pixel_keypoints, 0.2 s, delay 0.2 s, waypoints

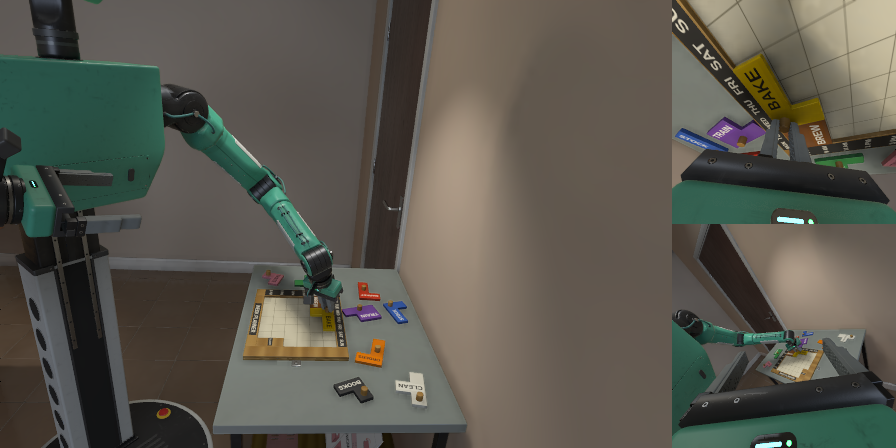R -337 -37 614, 66 -5 75, 64 57 -52, 110. L -26 258 1255, 14 75 65, -86 -24 46, 15. Base. Camera 727, 7 -93 -36

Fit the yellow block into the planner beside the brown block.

R184464498267430499296498498 L485585503485618504498626501 B500500500
